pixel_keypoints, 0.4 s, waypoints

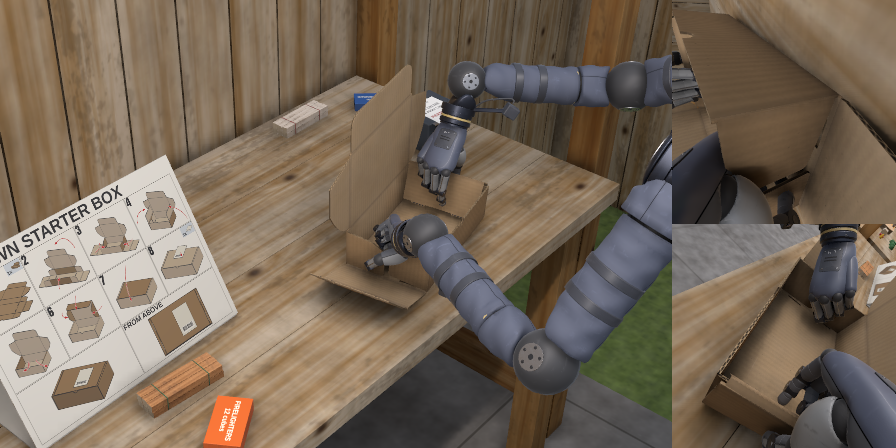R 216 -59 2038, 6 75 66, -53 58 -62, 17, tips 15 24 125, 15 68 126, 6 43 74, -10 41 71, -21 39 60. L 62 68 1907, -72 37 58, -47 35 -81, 0, tips 18 -35 107, 19 -50 107, 7 -46 63, -10 -43 56, -22 -42 51. Base. Camera 1180, 1 -82 -58

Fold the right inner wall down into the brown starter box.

R617363509613444498608449501t501506499i500500500m500500499r500499498l500500500 L583521502529560500535553502t503479486i504515488m500500500r500500500l500500500 B500500500
